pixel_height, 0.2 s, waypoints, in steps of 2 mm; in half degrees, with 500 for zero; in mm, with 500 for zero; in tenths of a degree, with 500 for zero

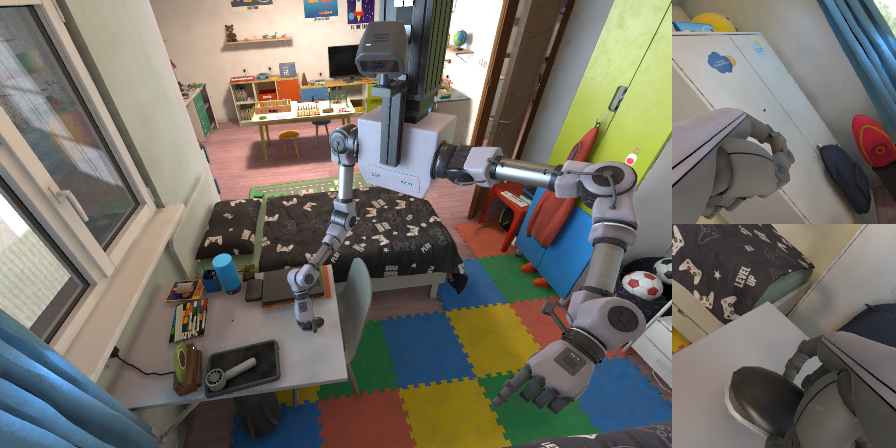R -166 1130 762, 0 100 0, 25 0 -97, 31, tips 15 15 111, 24 77 112, 5 45 63, -12 43 56, -28 40 51. L 309 622 251, -40 89 -21, 76 45 47, 0, tips 32 -78 95, 26 -107 124, 5 -40 64, -11 -38 59, -27 -36 55. Base. Camera 1178, -3 61 79, 100 5 0

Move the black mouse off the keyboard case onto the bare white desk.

R311331011500500500485t501505499i499495498m500500500r500500500l500500500 L519403253495496499500t500500500i500497498m500500500r500501500l500500500 B500500500
